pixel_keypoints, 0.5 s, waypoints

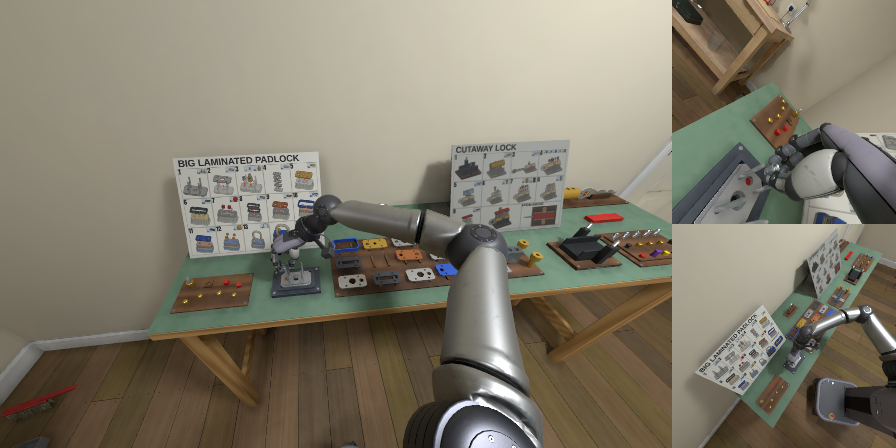R -132 111 598, -12 78 62, -99 -2 -16, 2, tips 13 32 104, 20 50 106, 5 45 105, -8 36 48. Base. Head -32 40. Camera 543, 0 -77 -64

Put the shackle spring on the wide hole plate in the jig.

R449518519452567516447567518t502506498i499494498m500500500r500500500 B500500500 E501500
